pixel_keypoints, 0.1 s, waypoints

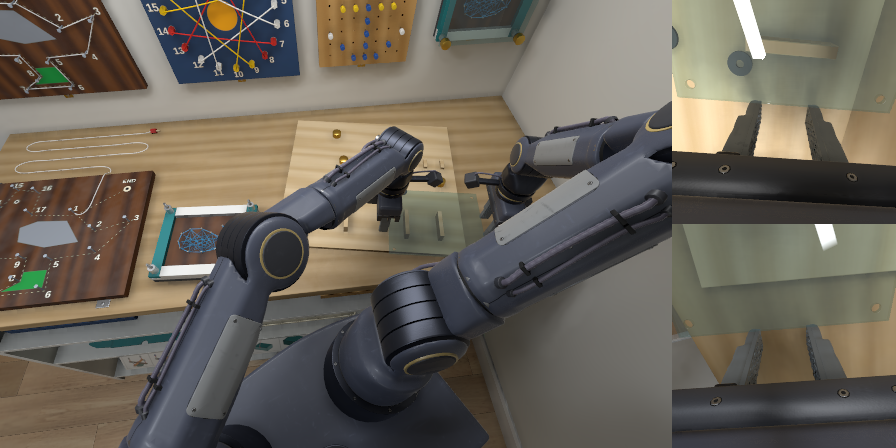R 355 -1 764, 0 52 85, 7 -85 52, 40. L 113 -13 774, 1 53 85, -7 85 -52, 40. Base. Head -36 58. Camera 690, 0 -53 -85

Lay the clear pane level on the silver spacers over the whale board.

R671452499651514499646482499 L555442498 B500500500 E505497
